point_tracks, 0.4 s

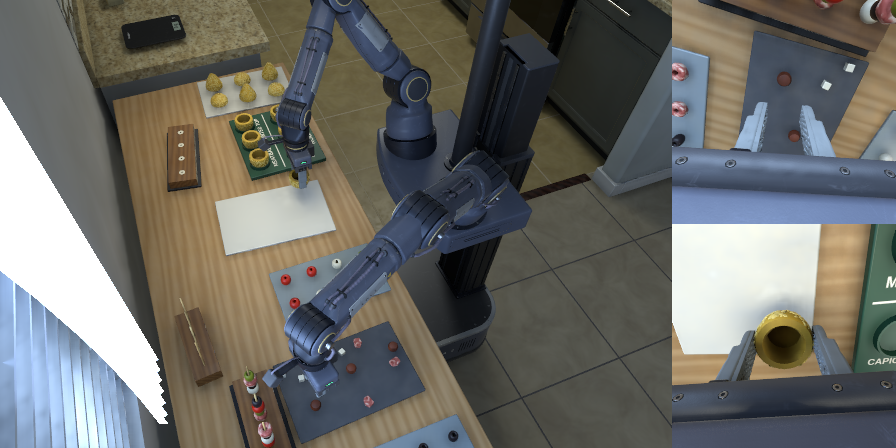R -105 -135 1534, 0 63 78, -36 -73 59, 56. L -42 319 1094, 1 63 78, -53 -66 53, 33. Base. Camera 1191, 0 -63 -78
0: (295.5, 143.9, 1.441)
1: (302.2, 184.5, 1.512)
2: (293.7, 166.4, 1.557)
10: (311.9, 355.3, 1.001)
11: (307.6, 370.8, 1.108)
12: (321.1, 392.2, 1.080)
base: (0.000, 0.000, 0.000)

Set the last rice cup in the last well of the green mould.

0: (293.0, 117.6, 1.493)
1: (299.6, 157.9, 1.564)
2: (291.7, 141.4, 1.608)
10: (311.3, 368.3, 1.045)
11: (307.1, 382.1, 1.153)
12: (320.0, 402.9, 1.124)
